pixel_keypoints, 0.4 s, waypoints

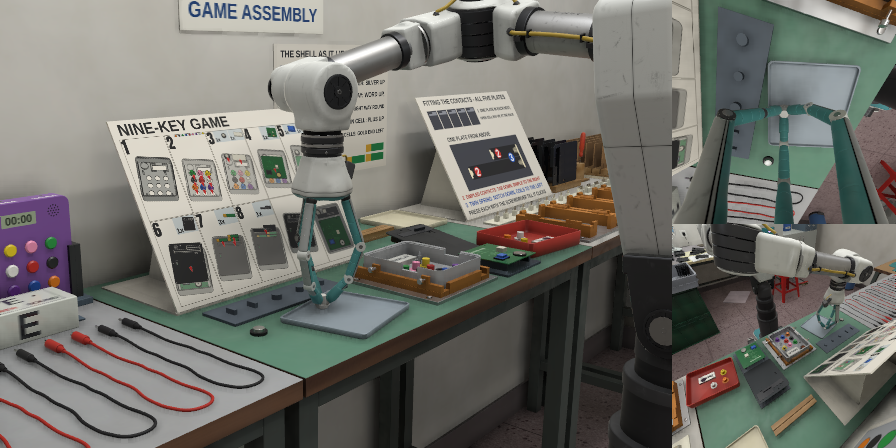R -20 102 1113, -1 98 22, 56 18 -81, 9, tips 0 -10 199, 9 6 199, -9 5 199. Camera 1151, 1 -98 -22

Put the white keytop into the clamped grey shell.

R486464498482583494489589501t500506498i493495497m507497497
